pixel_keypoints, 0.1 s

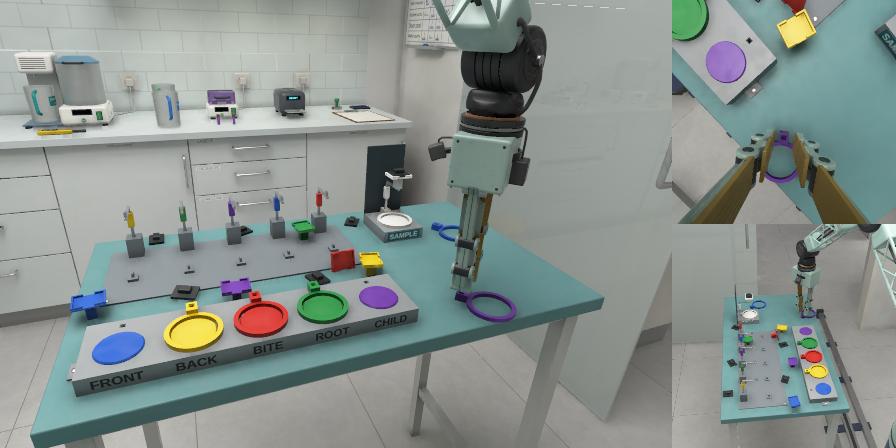R 220 82 711, -3 91 40, 49 -34 80, 32. Base. Camera 411, 2 -91 -41

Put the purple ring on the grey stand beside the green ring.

R637489509622595509629575509 B500500500
